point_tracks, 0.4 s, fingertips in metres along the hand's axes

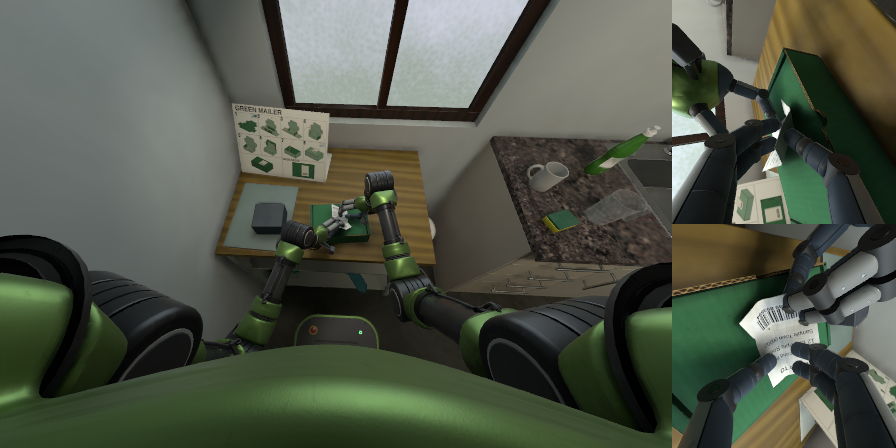R 37 -39 889, -66 26 70, -74 -40 -54, 15, tips 0 -17 146, 12 16 146, -12 16 146. L 8 10 855, 64 -32 70, -34 70 63, 4, tips 0 8 146, 12 -13 147, -12 -13 147. Base. Camera 864, 0 -47 -88
0: (367.3, 203.4, 0.805)
1: (347.4, 215.0, 0.899)
2: (341.0, 211.2, 0.879)
3 thumb: (0.000, -0.017, 0.146)
4 index: (0.012, 0.016, 0.146)
5 middle: (-0.012, 0.016, 0.146)
10: (314.8, 237.0, 0.772)
11: (335.9, 227.9, 0.863)
12: (338.1, 223.5, 0.848)
13 thumb: (0.000, 0.008, 0.146)
14 index: (0.012, -0.013, 0.147)
15 middle: (-0.012, -0.013, 0.147)
base: (0.000, 0.000, 0.000)

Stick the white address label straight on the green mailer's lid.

0: (366.9, 204.7, 0.812)
1: (349.1, 217.4, 0.911)
2: (338.7, 211.2, 0.880)
3 thumb: (0.000, -0.040, 0.149)
10: (314.8, 236.9, 0.772)
11: (335.8, 227.9, 0.864)
12: (338.2, 223.3, 0.848)
13 thumb: (0.000, 0.008, 0.145)
14 index: (0.012, -0.014, 0.147)
15 middle: (-0.012, -0.014, 0.147)
